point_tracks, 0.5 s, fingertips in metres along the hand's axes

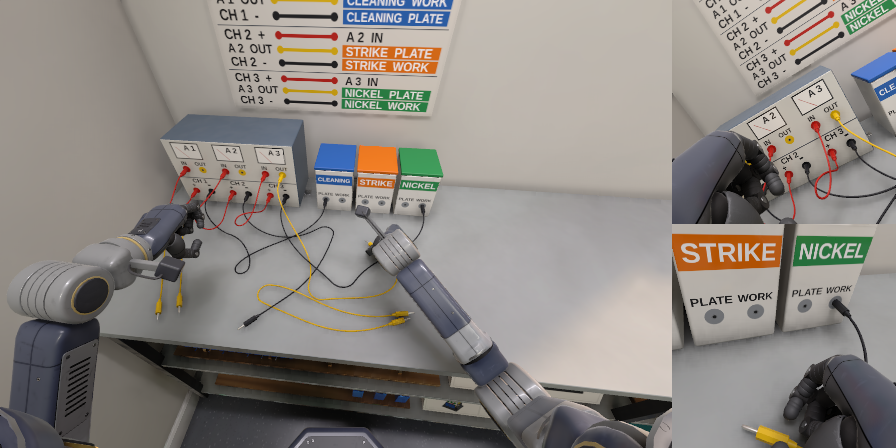R 109 59 734, -35 36 86, 70 -51 50, 10, tips 17 29 107, 18 65 108, 7 44 74, -10 40 66, -21 39 60. L -271 23 537, 15 26 95, 0 96 -27, 10, tips 17 -29 106, 18 -65 108, 7 -44 74, -10 -40 66, -21 -39 60. Base. Head 0 46. Camera 581, 0 -70 -72
0: (399.0, 229.5, 0.631)
1: (371.3, 247.5, 0.727)
2: (378.1, 241.5, 0.742)
3 thumb: (0.017, 0.029, 0.107)
4 index: (0.018, 0.065, 0.108)
5 middle: (0.007, 0.044, 0.074)
6 ring: (-0.010, 0.040, 0.066)
7 little: (-0.021, 0.039, 0.060)
10: (152.7, 217.5, 0.422)
11: (199.5, 241.7, 0.533)
12: (201.5, 226.9, 0.541)
13 thumb: (0.017, -0.029, 0.106)
14 index: (0.018, -0.065, 0.108)
15 middle: (0.007, -0.044, 0.074)
16 ring: (-0.010, -0.040, 0.066)
17 little: (-0.021, -0.039, 0.060)
base: (0.000, 0.000, 0.000)
head: (-0.001, 0.799)

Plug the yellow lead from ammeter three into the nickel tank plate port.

0: (395.1, 233.2, 0.646)
1: (368.5, 250.0, 0.743)
2: (375.3, 244.0, 0.757)
4 index: (0.017, 0.065, 0.108)
5 middle: (0.007, 0.044, 0.073)
10: (152.8, 217.5, 0.422)
11: (199.6, 241.8, 0.533)
12: (201.6, 226.9, 0.541)
14 index: (0.018, -0.064, 0.108)
15 middle: (0.007, -0.044, 0.075)
16 ring: (-0.010, -0.040, 0.065)
head: (-0.001, 0.801)
